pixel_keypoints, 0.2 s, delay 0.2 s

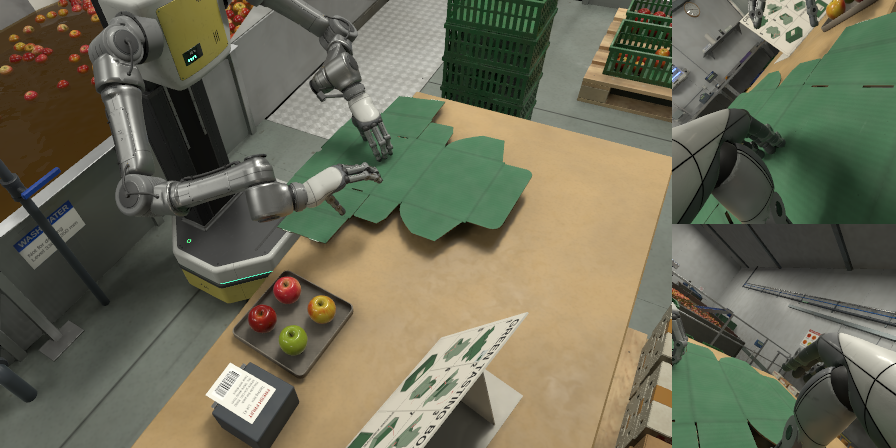R 48 -78 1242, 68 25 69, 63 -68 -37, 104, tips 9 -10 133, 25 112 135, 7 113 135, -11 113 131. L 104 -222 1507, 29 72 63, -38 -52 77, 104, tips 9 11 133, 25 -112 135, 7 -113 135, -11 -113 131. Base. Camera 1812, -10 -66 -75

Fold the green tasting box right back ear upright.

R494458509524493506548435491t500500500i500500500m500500500r500500500 L518331512526375506542393499t500499500i500500500m500500500 B500500500
